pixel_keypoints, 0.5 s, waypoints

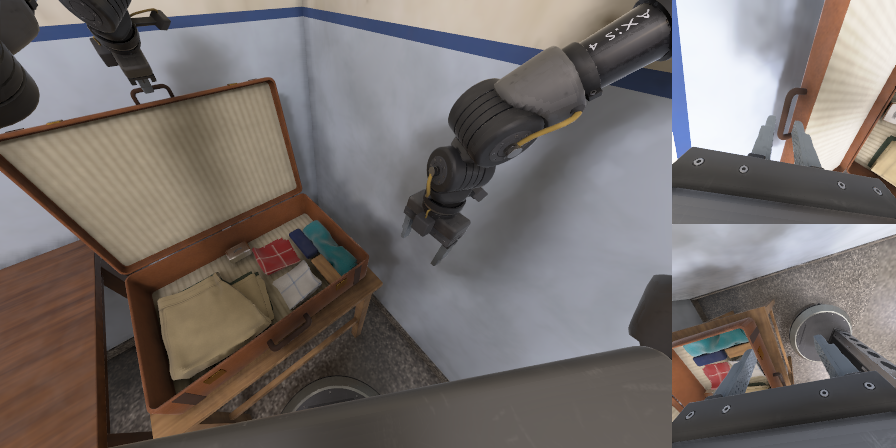R 193 49 509, -1 66 75, 56 62 -55, 81. L -459 -340 533, -41 8 91, 44 89 13, 24. Base. Head -9 49. Camera 752, 0 -66 -75

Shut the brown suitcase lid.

R601474500 L293245572 B500500500
